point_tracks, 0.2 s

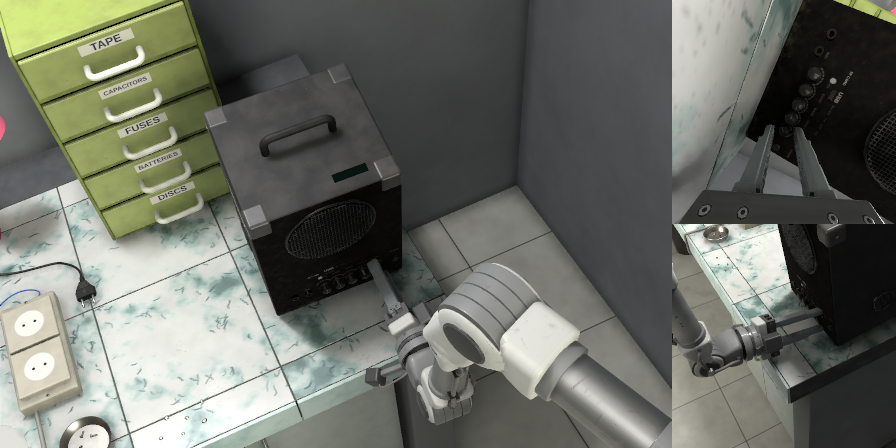R 70 78 1362, -33 -67 66, -47 -49 -73, 28. Camera 1192, -12 -59 -79
0: (408.9, 329.4, 1.282)
1: (385.8, 279.0, 1.379)
2: (372.5, 265.2, 1.344)

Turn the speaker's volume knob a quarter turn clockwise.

0: (408.7, 329.5, 1.282)
1: (381.8, 275.2, 1.369)
2: (376.2, 269.4, 1.354)
